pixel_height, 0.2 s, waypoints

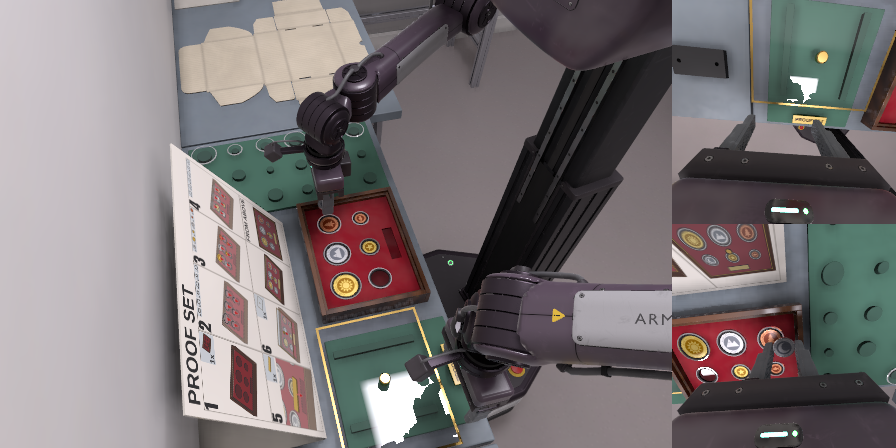R -27 753 597, -1 100 0, -20 0 98, 30. L 174 723 234, 0 100 0, -23 -1 97, 81. Base. Camera 822, -1 81 58, 100 1 0

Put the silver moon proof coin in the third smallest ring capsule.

R342215070500504499491 L460383099500500500500 B500500500
